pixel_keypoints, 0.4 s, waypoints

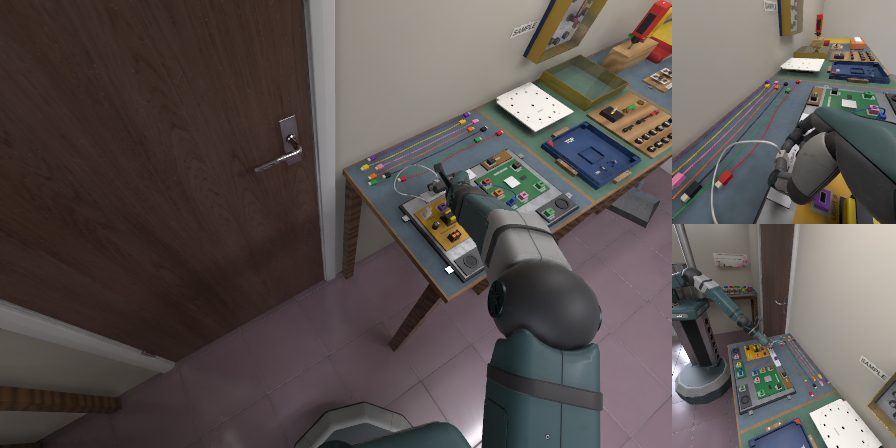R 277 -114 894, -43 -5 90, 83 -42 37, 3, tips 18 34 107, 18 59 108, 6 44 64. Base. Head 77 58. Camera 742, 0 -52 -85

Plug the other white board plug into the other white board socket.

R630434510594443510598441507t501504499i500497498m500500501 B500500500 E499500
